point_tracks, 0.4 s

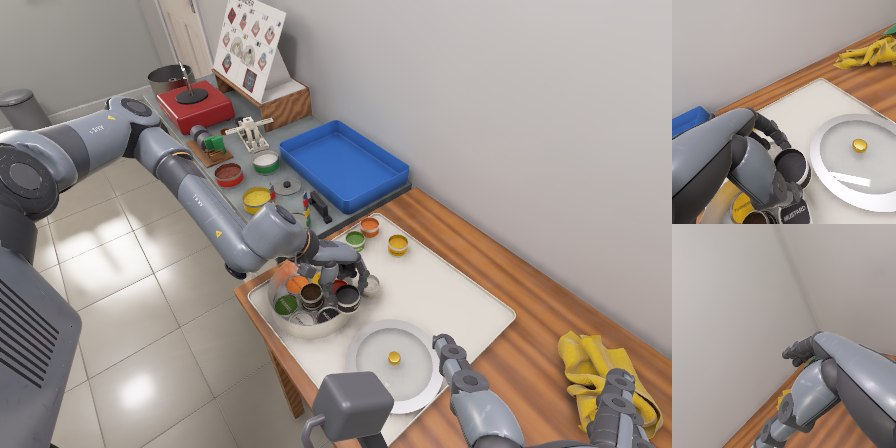R 141 110 281, 32 -30 90, 94 21 -26, 96, tips 17 -13 122, 29 106 123, 6 107 125, -18 107 121. L 22 134 752, 17 84 51, -80 42 -42, 28, tips 16 -14 123, 26 -73 125, 6 -45 63, -13 -42 57. Base. Camera 1543, -5 -71 -70
0: (560.0, 543.5, 0.173)
1: (445.6, 348.2, 0.296)
2: (613.9, 397.8, 0.266)
3: (0.017, -0.013, 0.122)
4: (0.029, 0.106, 0.123)
5: (0.006, 0.107, 0.125)
6: (-0.018, 0.107, 0.121)
10: (335.7, 240.9, 0.691)
11: (336.4, 296.4, 0.742)
12: (355.5, 284.4, 0.762)
13: (0.016, -0.014, 0.123)
14: (0.026, -0.073, 0.125)
15: (0.006, -0.045, 0.063)
16: (-0.013, -0.042, 0.057)
base: (0.000, 0.000, 0.000)

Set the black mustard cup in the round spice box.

0: (560.6, 543.9, 0.173)
1: (446.1, 348.4, 0.296)
2: (614.5, 398.2, 0.266)
10: (311.3, 239.3, 0.702)
11: (316.3, 292.4, 0.756)
12: (329.5, 284.5, 0.770)
13: (0.017, -0.028, 0.122)
14: (0.025, -0.059, 0.122)
16: (-0.013, -0.041, 0.057)
